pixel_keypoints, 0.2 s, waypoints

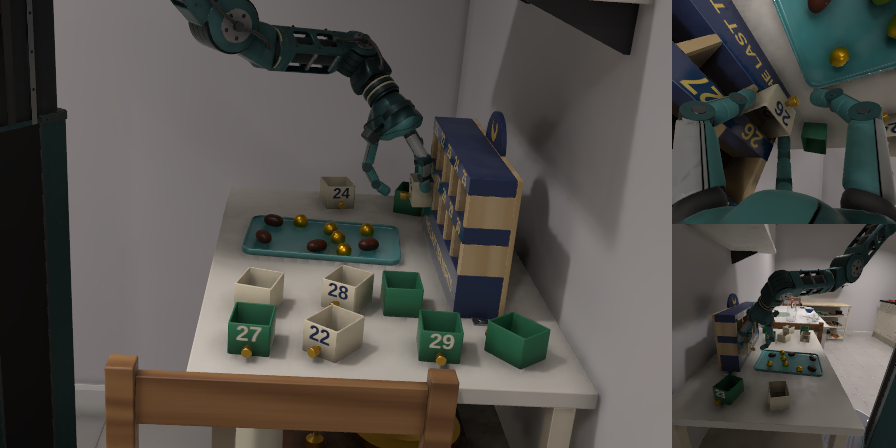R 129 -76 1595, 27 90 35, -50 -18 85, 73, tips 0 -45 152, 37 22 152, -40 23 153. Base. Camera 583, 7 -93 -35

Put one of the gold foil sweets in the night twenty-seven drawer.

R536344498566446495538433499t500501500i501501500m500500500 B500500500
